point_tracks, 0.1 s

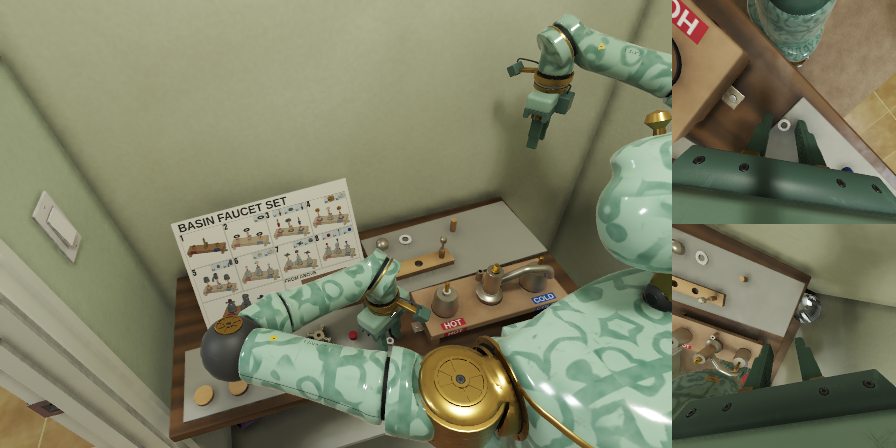R 442 -189 895, 11 71 70, 65 -59 49, 32. L 116 249 879, 19 76 62, -71 55 -45, 33. Base. Camera 1675, -10 -71 -70
0: (549.4, 85.9, 0.811)
1: (530.5, 142.9, 0.882)
2: (540.0, 131.7, 0.907)
10: (382.2, 302.8, 0.804)
11: (380.7, 346.3, 0.867)
12: (396.4, 330.0, 0.891)
base: (0.000, 0.000, 0.000)

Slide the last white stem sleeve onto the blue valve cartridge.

10: (382.4, 302.7, 0.804)
11: (384.2, 342.5, 0.873)
12: (393.2, 333.4, 0.886)
